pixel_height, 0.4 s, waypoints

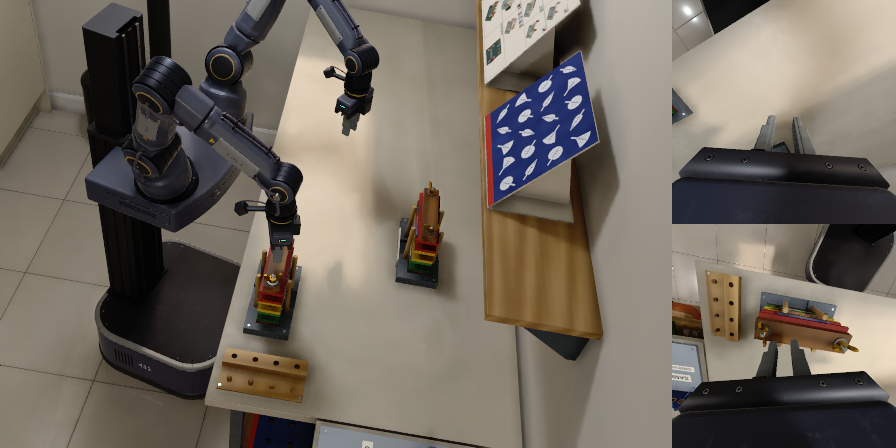R 30 1306 1128, 1 100 -1, -14 1 99, 18. L 203 1293 1591, 0 100 0, 60 0 80, 24. Base. Camera 1535, 9 72 68, 99 -13 0

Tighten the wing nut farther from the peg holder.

R279240229500447501500 L349127242500500500500 B500500500
